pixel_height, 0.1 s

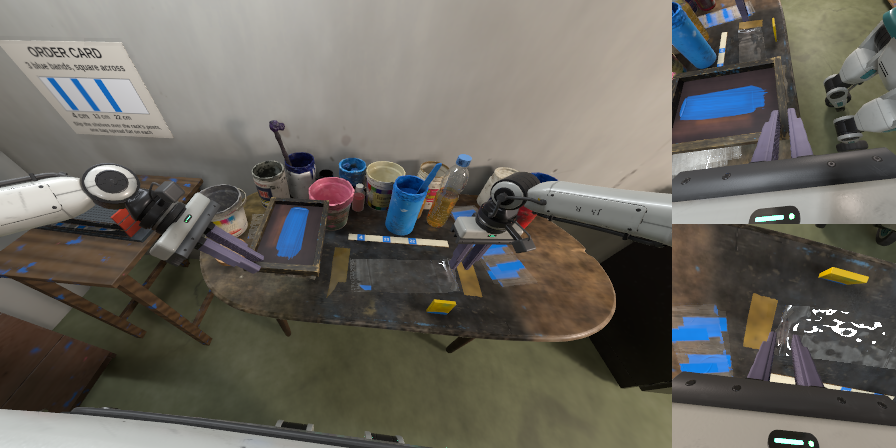R 345 531 342, 0 100 1, -100 0 2, 26. L -175 409 266, 67 74 -6, -8 0 -100, 14. Base. Head 6 47. Camera 601, 0 73 68, 100 0 0

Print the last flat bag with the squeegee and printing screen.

R463261106504501500525 L253262193501500500486 B500500500 E501500
